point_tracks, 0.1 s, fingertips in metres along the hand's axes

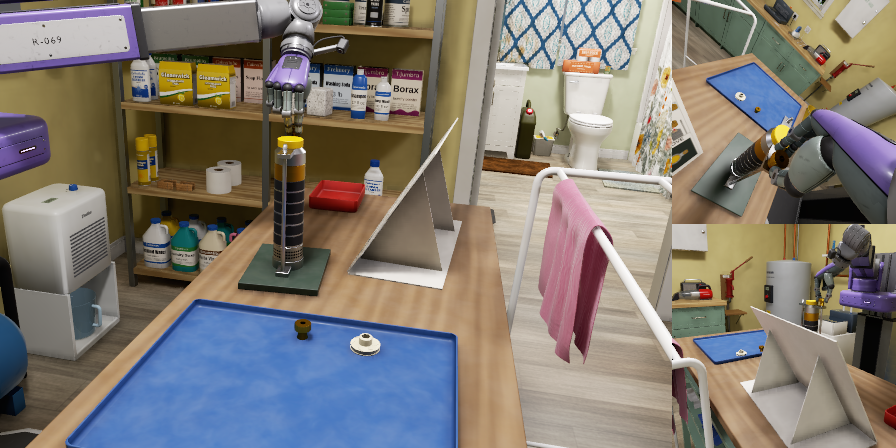R -78 -189 1144, -5 94 34, -15 33 -93, 20, tips 15 29 122, 24 64 123, 6 64 123, -8 31 78, -18 32 69. Base. Camera 503, 5 -94 -34
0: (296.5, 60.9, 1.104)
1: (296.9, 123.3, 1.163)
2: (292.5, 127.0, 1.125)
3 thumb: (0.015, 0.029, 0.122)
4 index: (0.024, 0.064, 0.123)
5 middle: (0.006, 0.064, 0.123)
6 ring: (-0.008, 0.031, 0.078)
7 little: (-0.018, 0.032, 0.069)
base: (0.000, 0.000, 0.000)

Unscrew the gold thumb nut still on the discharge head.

0: (296.4, 60.7, 1.103)
1: (295.2, 123.8, 1.155)
2: (294.4, 126.2, 1.132)
3 thumb: (0.017, 0.046, 0.117)
4 index: (0.023, 0.057, 0.121)
5 middle: (0.006, 0.058, 0.120)
6 ring: (-0.008, 0.030, 0.074)
7 little: (-0.016, 0.031, 0.065)
